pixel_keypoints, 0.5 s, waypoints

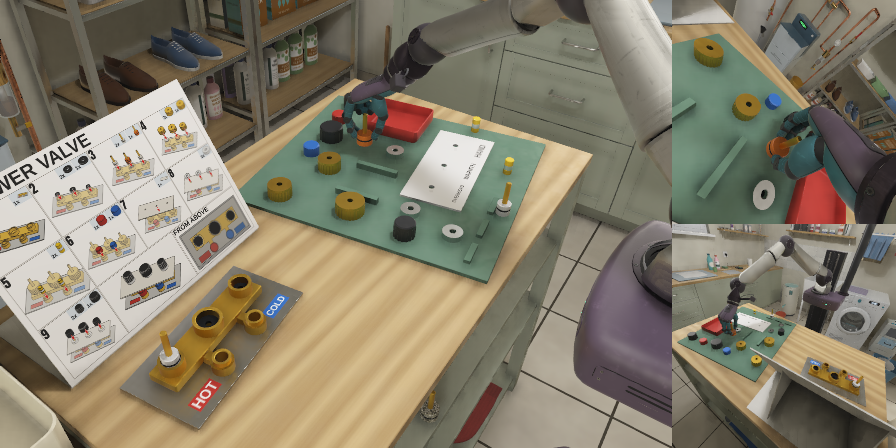R 62 -196 1255, 0 77 64, -93 -23 28, 26, tips 16 26 124, 23 68 125, 6 67 125, -10 40 63, -21 39 57. Base. Camera 1577, 0 -77 -64

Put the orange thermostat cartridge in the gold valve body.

R500319415507403422493398419t502524492i498487496m499487495r500500495l500501496 B500500500
